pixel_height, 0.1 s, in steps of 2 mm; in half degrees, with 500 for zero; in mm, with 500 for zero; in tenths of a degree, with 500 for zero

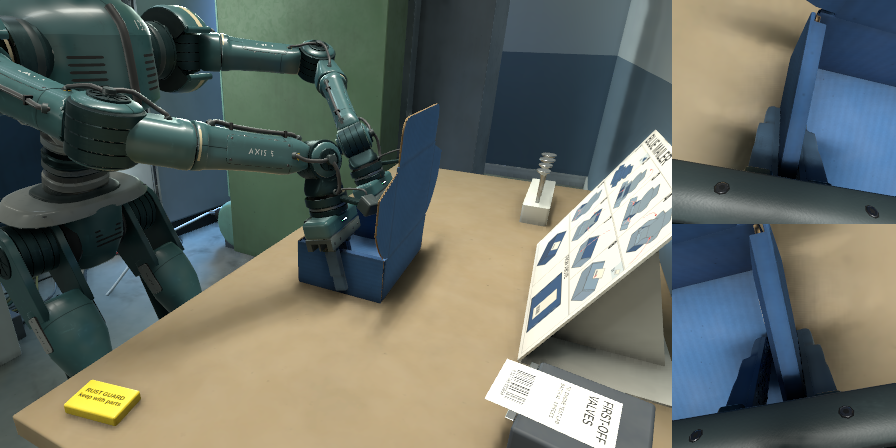R 24 386 684, 24 97 -10, -43 1 -90, 25. L 130 384 880, 42 88 -20, -44 0 -90, 9. Base. Camera 1210, 1 39 92, 100 -2 0

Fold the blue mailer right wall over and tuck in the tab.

R344280411498500501491 L392234410500499498491 B500500500
